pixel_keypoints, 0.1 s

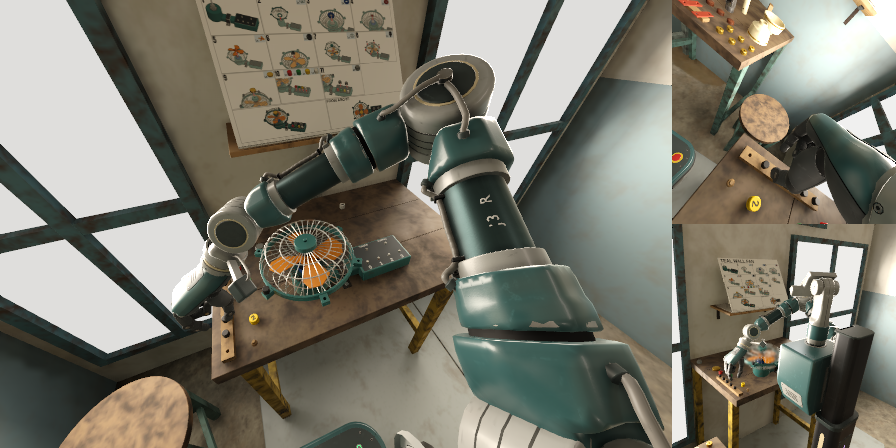R -232 186 431, 2 75 66, -89 31 -32, 15, tips 15 25 125, 15 67 126, 6 44 75, -10 41 66, -21 39 60. Base. Head -21 43. Camera 498, -2 -75 -66

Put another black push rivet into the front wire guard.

R356603541389648528373656537t500501500i500500500m500499499l499500499 B500500500
